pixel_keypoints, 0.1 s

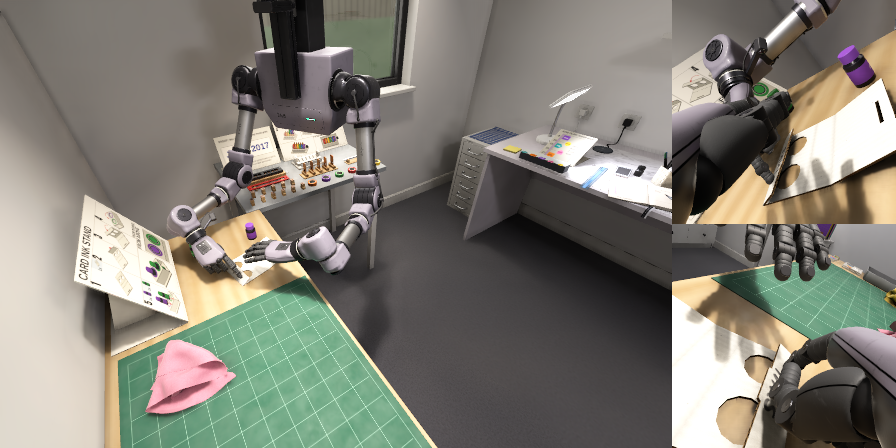R -360 154 1015, 27 74 62, 65 34 -68, 0, tips 33 78 94, 26 110 121, 5 40 64, -11 38 58, -27 36 55. L -191 134 958, -30 71 64, 89 45 -8, 27, tips 58 -101 77, 30 -140 100, 5 -147 108, -20 -139 103, -44 -120 88. Base. Camera 731, -3 -80 -60

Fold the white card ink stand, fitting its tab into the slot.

R375531503392564504394568504t500500500i500495502m500500499r500500500l500500501 L447524501442563502437559500t489515514i497521517m500590497r507575506l510544512 B500500500
